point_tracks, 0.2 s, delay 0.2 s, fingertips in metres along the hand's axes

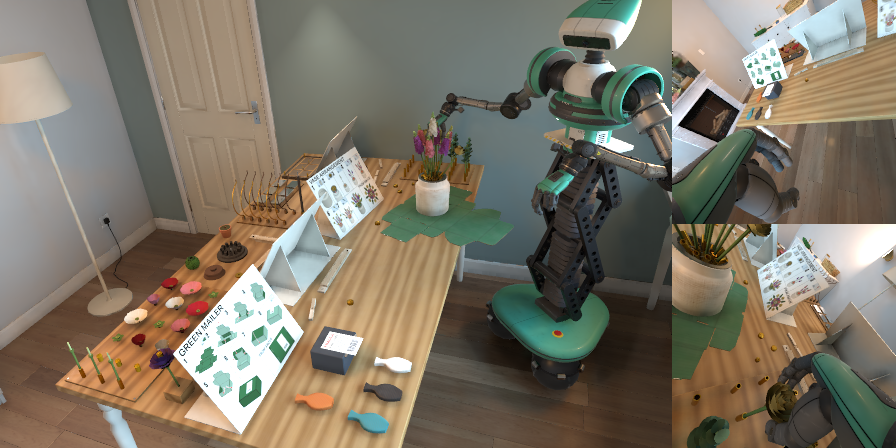R 529 -438 2586, 9 86 50, -92 26 -28, 47, tips 15 15 124, 24 77 125, 6 79 125, -10 40 66, -21 39 60. L 688 -50 1622, 9 86 50, 94 -24 24, 28, tips 15 -25 124, 24 -68 126, 6 -69 125, -10 -40 66, -21 -39 60. Base. Camera 1152, -9 -86 -50
0: (435.9, 117.5, 2.526)
1: (441.3, 138.3, 2.595)
2: (430.2, 141.0, 2.576)
3 thumb: (0.015, 0.015, 0.124)
4 index: (0.024, 0.077, 0.125)
5 middle: (0.006, 0.079, 0.125)
6 ring: (-0.010, 0.040, 0.066)
7 little: (-0.021, 0.039, 0.060)
10: (548.3, 174.6, 1.562)
11: (549.9, 206.1, 1.628)
12: (537.6, 209.4, 1.617)
13 thumb: (0.015, -0.025, 0.124)
14 index: (0.024, -0.068, 0.126)
15 middle: (0.006, -0.069, 0.125)
16 ring: (-0.010, -0.040, 0.066)
17 little: (-0.021, -0.039, 0.060)
base: (0.000, 0.000, 0.000)

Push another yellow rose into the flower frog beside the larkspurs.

0: (435.9, 117.6, 2.526)
1: (440.8, 138.5, 2.595)
2: (430.6, 141.0, 2.577)
3 thumb: (0.014, 0.017, 0.124)
4 index: (0.024, 0.075, 0.126)
5 middle: (0.006, 0.075, 0.126)
10: (548.3, 174.6, 1.562)
11: (549.9, 206.0, 1.628)
12: (537.6, 209.4, 1.617)
16 ring: (-0.010, -0.041, 0.066)
